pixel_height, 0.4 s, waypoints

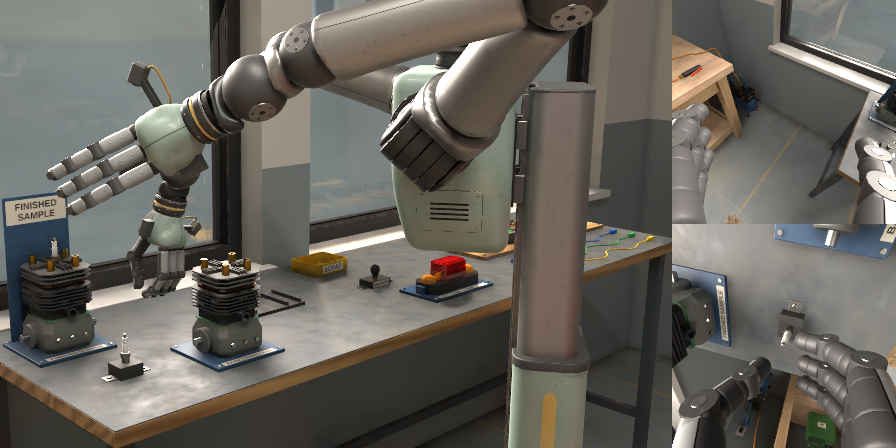R -348 489 1646, -28 96 -2, 82 23 -52, 23, tips 0 -21 145, 23 19 147, 0 19 147, -23 19 146. L -287 192 1106, -84 50 22, 25 0 97, 126, tips 0 76 145, 23 -74 147, 0 -74 147, -23 -74 147. Base. Camera 661, 0 22 98, 100 -1 0

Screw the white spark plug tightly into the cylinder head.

R124322103508461469500t500501500i500500500m500499500r500500500 L100177470500500500500i500500500m500500500r500500500 B500500500
